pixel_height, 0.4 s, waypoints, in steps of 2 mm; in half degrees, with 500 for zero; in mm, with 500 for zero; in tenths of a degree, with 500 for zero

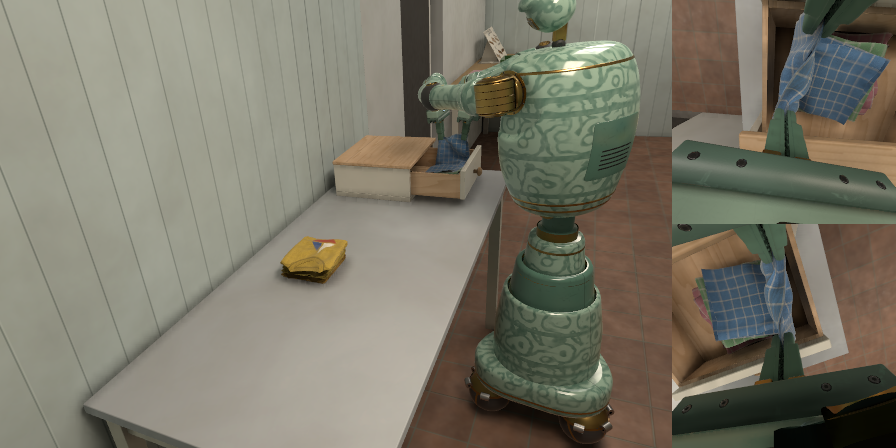R 450 592 1920, -10 99 13, 54 -5 84, 3. L 371 602 1984, 12 99 0, -56 7 -82, 2. Base. Camera 1558, -4 43 90, 100 9 0

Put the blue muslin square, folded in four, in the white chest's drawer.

R457148467514509493497 L436147462515508495498 B500500500
